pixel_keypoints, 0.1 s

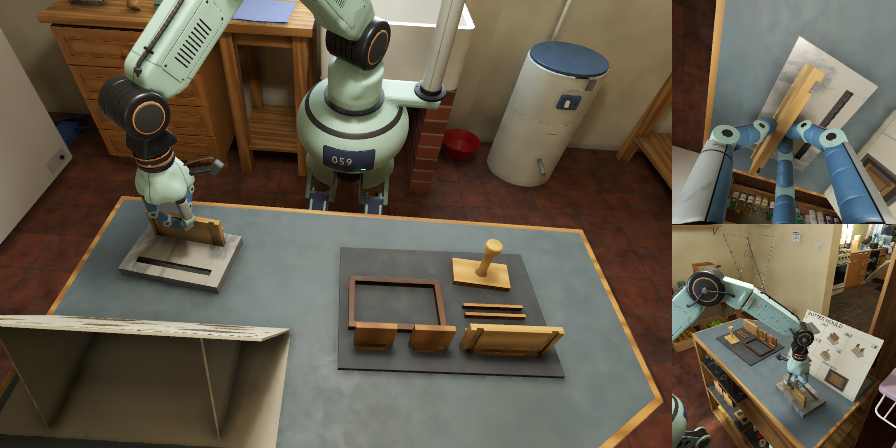R -299 -6 772, -3 65 76, -23 74 -63, 6, tips 0 -18 147, 7 5 144, -5 5 146. Base. Camera 655, 3 -68 -73

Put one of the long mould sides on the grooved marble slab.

R327426501348488499343500504t500504498i496498498m503497498 B500500500
